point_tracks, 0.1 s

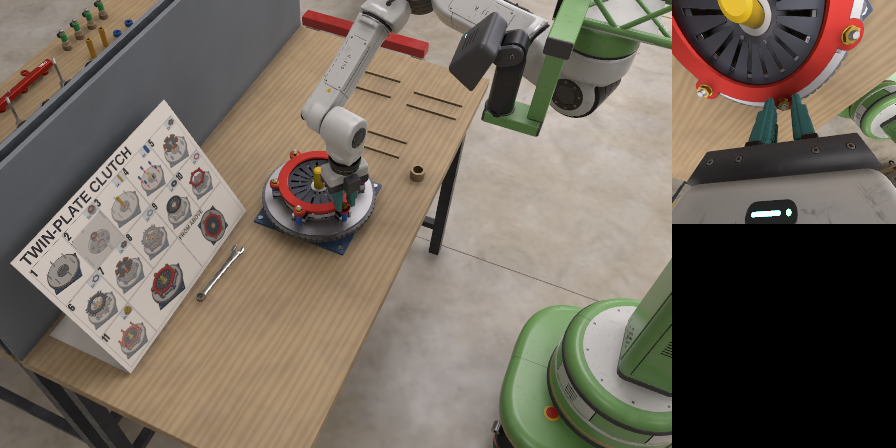R 19 -51 1490, 0 62 79, 90 -35 27, 23. Base. Camera 1250, 0 -62 -79
0: (343.7, 164.7, 1.396)
1: (334.7, 203.9, 1.484)
2: (351.4, 197.5, 1.496)
base: (0.000, 0.000, 0.000)

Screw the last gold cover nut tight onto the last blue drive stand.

0: (343.6, 164.8, 1.396)
1: (337.7, 206.8, 1.480)
2: (348.2, 194.9, 1.502)
